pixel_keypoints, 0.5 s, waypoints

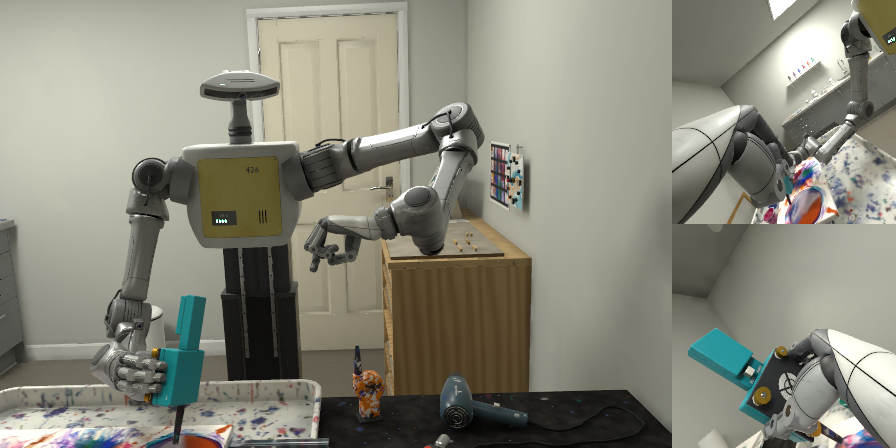R -280 255 997, 96 4 -29, -28 -20 -94, 86, tips 10 1 134, 26 104 137, 7 102 136, -10 103 132. L -39 83 1120, -54 83 16, 84 53 9, 0, tips 23 -48 86, 19 -52 135, 7 -47 80, -11 -43 71. Base. Camera 1437, -4 -98 -18

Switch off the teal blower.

R279713500351713493321718507t499557490i499478502m499480498r500491501 L512486500t500500500i500500500m500500500r500500501 B500500500
